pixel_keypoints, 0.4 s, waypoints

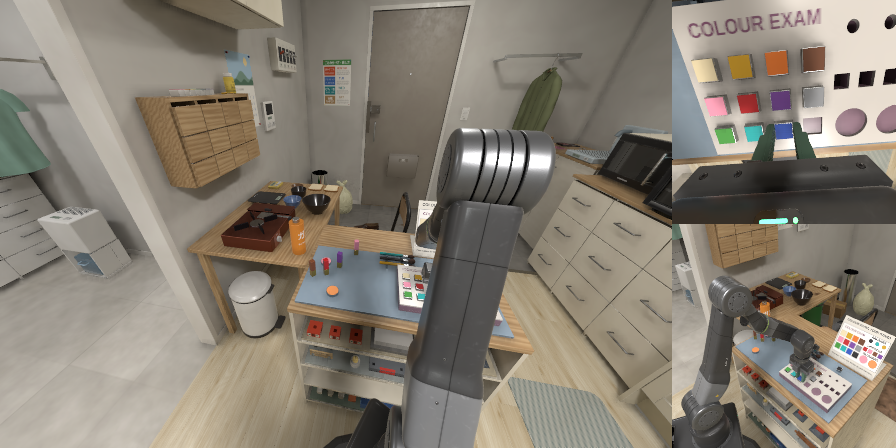R 321 236 724, 0 85 52, 98 11 -17, 25. Base. Camera 639, 0 -85 -52

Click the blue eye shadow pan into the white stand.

R607565498588604500608609496 B500500500
